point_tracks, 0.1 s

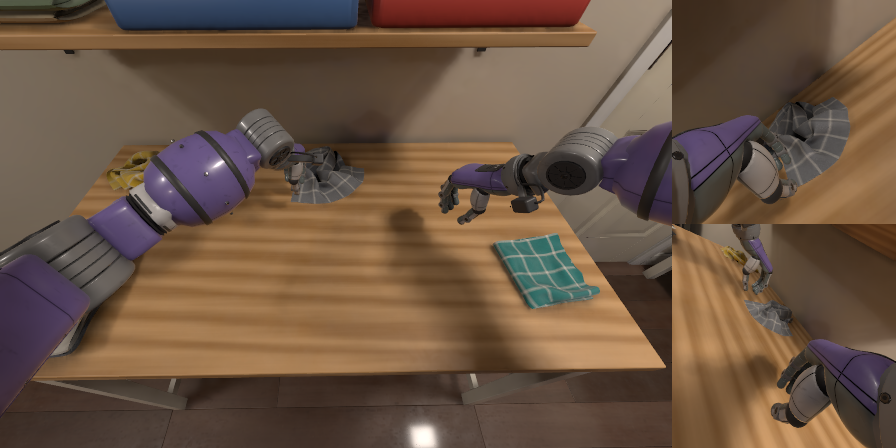R 241 -23 560, -1 62 79, -57 -65 50, 22, tips 15 28 124, 21 65 125, 4 66 125, -12 66 121. L -90 -94 649, 0 62 79, -6 79 -61, 22, tips 15 -28 124, 21 -65 125, 4 -65 126, -12 -66 121. Base. Head 0 52. Camera 1316, 0 -62 -78
0: (478.4, 165.6, 0.466)
1: (462.1, 218.3, 0.550)
2: (445.9, 205.3, 0.571)
3: (0.015, 0.028, 0.124)
4: (0.021, 0.065, 0.125)
5: (0.004, 0.066, 0.125)
6: (-0.012, 0.066, 0.121)
10: (290.4, 139.6, 0.555)
11: (295.5, 189.5, 0.636)
12: (298.1, 177.1, 0.662)
13: (0.015, -0.028, 0.124)
14: (0.021, -0.065, 0.125)
15: (0.004, -0.065, 0.126)
16: (-0.012, -0.066, 0.121)
base: (0.000, 0.000, 0.000)
head: (0.001, 0.899)

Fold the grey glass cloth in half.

0: (478.5, 165.6, 0.465)
1: (462.2, 218.4, 0.549)
2: (445.8, 205.3, 0.571)
4: (0.021, 0.065, 0.126)
10: (290.5, 139.4, 0.577)
11: (295.5, 187.3, 0.659)
12: (297.8, 175.3, 0.685)
